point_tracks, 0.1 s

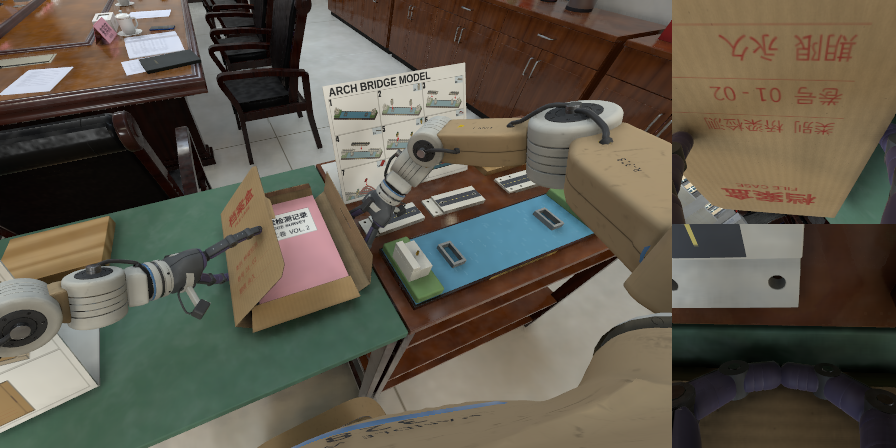R 31 43 691, -54 69 49, 34 71 -62, 0, tips 0 -9 130, 0 4 130. L -195 64 578, 55 -14 82, -55 69 48, 126, tips 0 75 146, 0 -74 147. Base. Head -23 49. Camera 561, 0 -66 -75
0: (377.8, 205.3, 0.633)
1: (346.2, 237.6, 0.697)
2: (349.3, 243.7, 0.685)
3: (0.000, -0.009, 0.130)
4: (0.000, 0.004, 0.130)
10: (180.6, 271.3, 0.479)
11: (226.3, 276.0, 0.613)
12: (253.9, 230.5, 0.543)
13: (0.000, 0.075, 0.146)
14: (0.000, -0.074, 0.147)
base: (0.000, 0.000, 0.000)
head: (-0.401, 0.848)

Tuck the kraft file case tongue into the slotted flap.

0: (374.5, 203.7, 0.625)
1: (343.0, 236.6, 0.690)
2: (346.0, 242.7, 0.678)
3: (0.000, -0.007, 0.128)
4: (0.000, 0.001, 0.129)
10: (189.6, 265.0, 0.476)
11: (228.1, 273.9, 0.610)
12: (263.0, 229.4, 0.549)
13: (0.000, 0.074, 0.147)
14: (0.000, -0.074, 0.146)
